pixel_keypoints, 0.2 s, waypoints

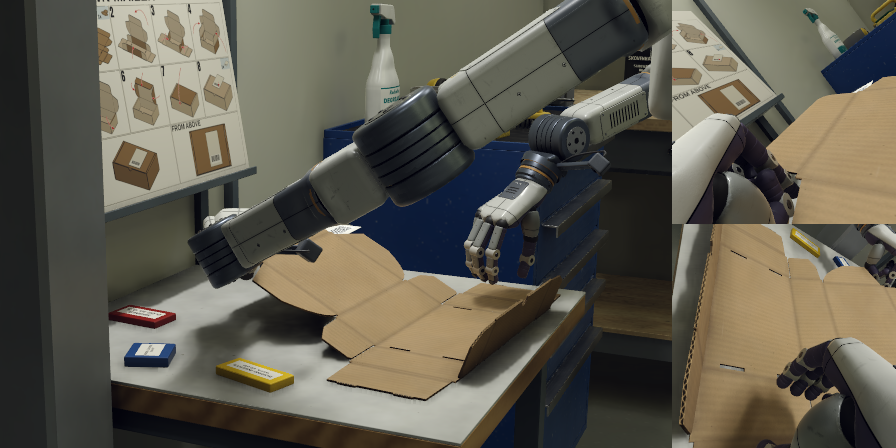R 259 71 1658, -3 98 19, -82 9 -57, 50, tips 15 18 125, 21 83 126, 4 84 125, -12 87 122, -27 85 110. L -123 57 1548, -2 57 82, 1 82 -57, 0, tips 21 -44 80, 18 -48 125, 6 -43 74, -10 -41 66, -22 -39 59. Base. Camera 477, 1 -98 -22

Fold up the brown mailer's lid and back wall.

R684455516702567515658575519t500490500i500503499m500501500r500500500l500500499 L408486500t500501500i500500500m500500500r500500500l500500500 B500500500
